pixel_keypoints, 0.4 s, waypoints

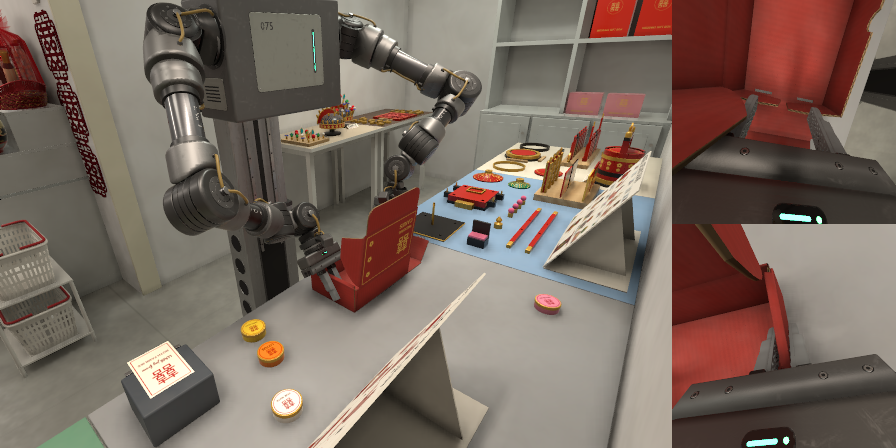R 6 174 918, 45 89 -3, -69 33 -64, 14. L 150 47 1053, -12 97 23, -71 -24 66, 67. Base. Camera 577, -4 -90 -43

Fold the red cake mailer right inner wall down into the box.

R480547506504607500499612510 L556469506539524504561535510 B500500500
